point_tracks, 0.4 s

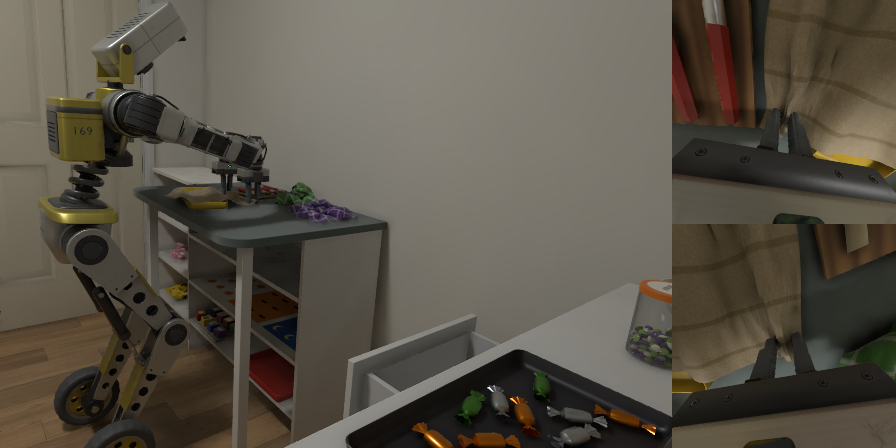R -313 -87 1714, -8 97 23, 76 -9 64, 22. L -446 -133 1864, -7 97 23, -76 9 -64, 12. Base. Camera 1142, 7 -97 -23
0: (252.6, 167.7, 1.686)
1: (246.6, 200.0, 1.700)
2: (256.4, 199.3, 1.727)
10: (226.0, 161.0, 1.836)
11: (221.9, 190.6, 1.853)
12: (229.1, 190.3, 1.874)
base: (0.000, 0.000, 0.000)

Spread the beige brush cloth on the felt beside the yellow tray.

0: (252.6, 168.8, 1.686)
1: (248.0, 201.0, 1.704)
2: (254.9, 200.5, 1.723)
10: (225.8, 161.9, 1.838)
11: (221.9, 191.6, 1.855)
12: (228.5, 191.3, 1.874)
